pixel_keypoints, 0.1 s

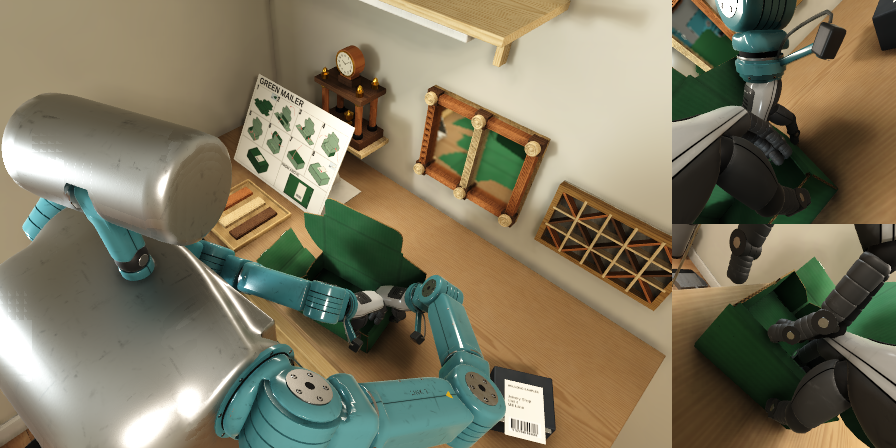R 125 223 1122, 3 59 81, -81 -47 37, 14, tips 15 34 122, 21 63 124, 4 63 124. L 69 230 1032, 2 68 74, -73 52 -45, 42, tips 15 -18 124, 21 -75 125, 5 -74 126. Base. Camera 1000, 0 -69 -73

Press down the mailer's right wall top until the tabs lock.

R552603504553640506546633502t503510498i499495499m501495499 L529606515516666510537638514t500501500i500499500m499496500 B500500500
